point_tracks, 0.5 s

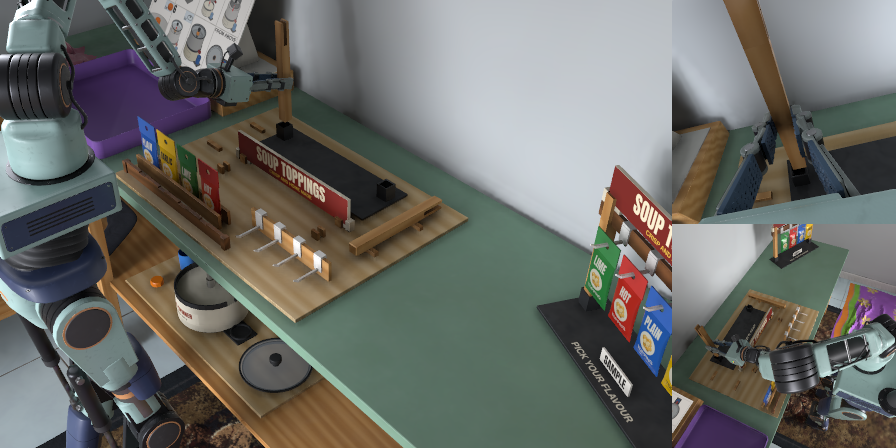R -130 -333 1926, 71 -14 69, 67 44 -60, 21. Base. Camera 1050, 0 -80 -59
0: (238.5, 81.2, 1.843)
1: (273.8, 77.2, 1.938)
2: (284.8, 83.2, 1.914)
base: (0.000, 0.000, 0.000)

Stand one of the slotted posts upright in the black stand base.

0: (237.9, 88.1, 1.857)
1: (274.1, 84.4, 1.949)
2: (282.6, 89.2, 1.930)
